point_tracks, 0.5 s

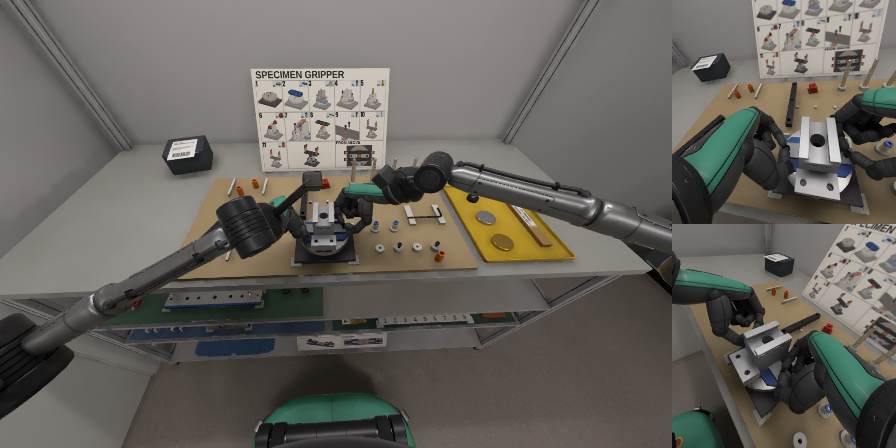R 16 7 507, -37 79 48, -59 -60 53, 0, tips 17 35 106, 19 55 108, 7 44 74, -10 40 66, -21 39 59. L -74 9 504, 40 43 81, 48 66 -58, 0, tips 17 -35 106, 19 -54 107, 6 -43 74, -10 -40 66, -21 -39 59. Base. Head -3 40. Camera 456, 1 -67 -74
0: (365.4, 179.0, 0.449)
1: (344.8, 228.7, 0.502)
2: (339.5, 223.3, 0.513)
3: (0.017, 0.035, 0.106)
4: (0.019, 0.055, 0.108)
5: (0.007, 0.044, 0.074)
6: (-0.010, 0.040, 0.066)
7: (-0.021, 0.039, 0.059)
10: (268.1, 199.6, 0.406)
11: (304.0, 229.9, 0.498)
12: (300.5, 223.9, 0.509)
13: (0.017, -0.035, 0.106)
14: (0.019, -0.054, 0.107)
15: (0.006, -0.043, 0.074)
16: (-0.010, -0.040, 0.066)
17: (-0.021, -0.039, 0.059)
base: (0.000, 0.000, 0.000)
head: (-0.052, 0.696)

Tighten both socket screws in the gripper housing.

0: (369.9, 183.8, 0.440)
1: (344.0, 229.8, 0.501)
2: (340.8, 223.5, 0.513)
3: (0.019, 0.048, 0.099)
4: (0.021, 0.044, 0.100)
5: (0.007, 0.044, 0.069)
6: (-0.010, 0.040, 0.060)
7: (-0.020, 0.040, 0.055)
10: (267.8, 194.3, 0.417)
11: (303.5, 230.5, 0.498)
12: (302.4, 223.9, 0.511)
13: (0.021, -0.060, 0.089)
14: (0.024, -0.032, 0.090)
15: (0.006, -0.044, 0.069)
16: (-0.010, -0.040, 0.060)
17: (-0.020, -0.040, 0.055)
